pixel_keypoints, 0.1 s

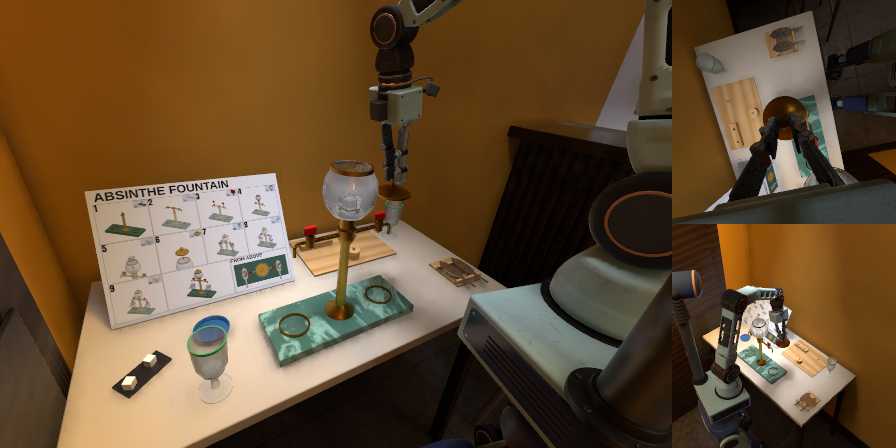R 133 -115 689, 11 83 54, 50 43 -75, 20. Base. Camera 535, 6 -89 -46

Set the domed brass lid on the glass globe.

R551303442550390438556393458
